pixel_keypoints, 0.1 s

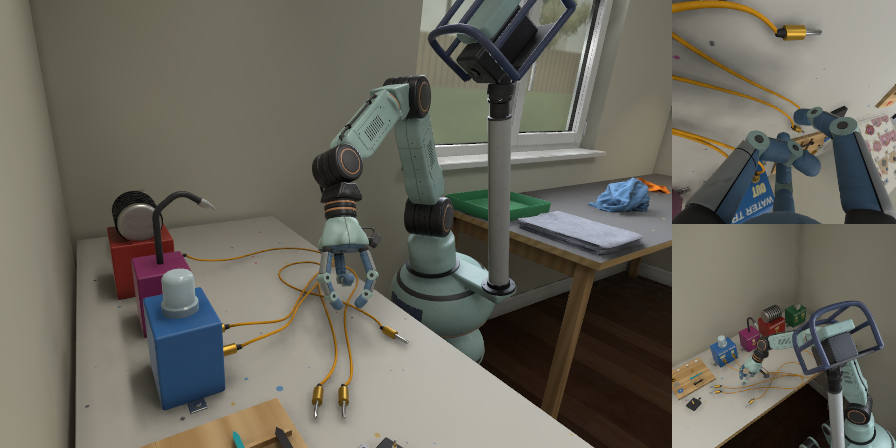R 19 137 731, 7 98 -20, 22 -21 -95, 31, tips 0 28 102, 19 11 146, -18 10 147. Base. Camera 1243, 4 -95 -32

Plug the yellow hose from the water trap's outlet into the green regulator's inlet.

R509514514515611513524609523t500500499i500500500m500500499 B500500500
